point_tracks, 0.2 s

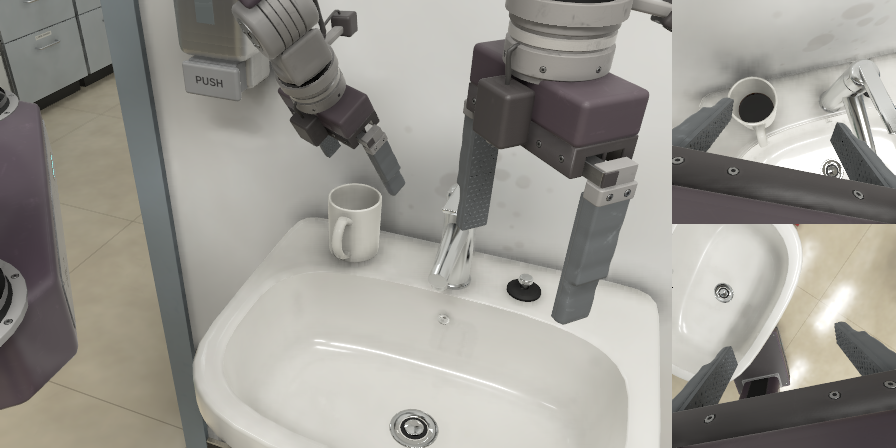R 134 22 480, 0 83 55, 39 51 -77, 110. L 33 -79 854, 35 49 80, 67 46 -58, 110. Camera 1422, 0 -83 -55
0: (547.0, 99.6, 0.414)
1: (468.9, 209.1, 0.530)
2: (576.6, 306.2, 0.431)
10: (326.6, 104.3, 0.758)
11: (396.1, 183.6, 0.816)
12: (326.9, 143.4, 0.891)

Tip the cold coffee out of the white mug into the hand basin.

0: (547.0, 99.8, 0.414)
1: (469.1, 209.2, 0.530)
2: (576.9, 306.2, 0.431)
10: (316.2, 123.4, 0.768)
11: (389.8, 192.1, 0.832)
12: (316.2, 156.1, 0.902)
